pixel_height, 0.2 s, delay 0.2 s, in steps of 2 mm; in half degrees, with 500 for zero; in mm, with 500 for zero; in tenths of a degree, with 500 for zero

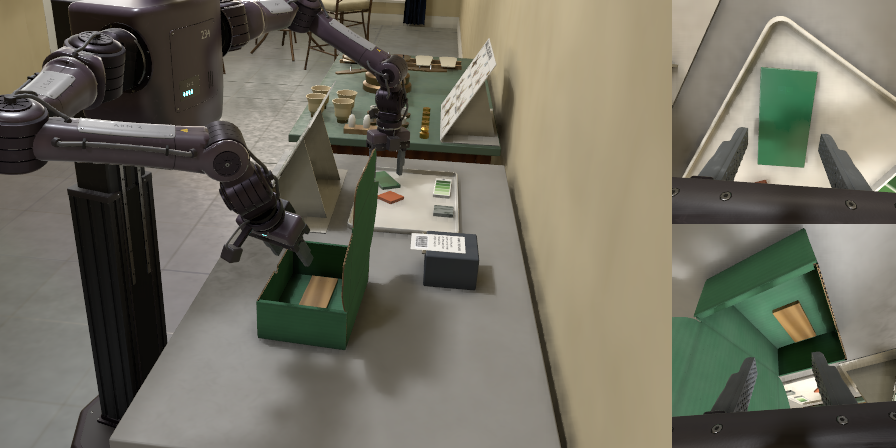R -65 596 1108, 30 81 51, -84 -2 54, 54. L 156 728 1840, -1 100 0, 94 0 34, 70. Base. Camera 1546, 1 44 90, 100 -2 0

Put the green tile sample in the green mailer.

R291252475 L385178398500500500500 B500500500
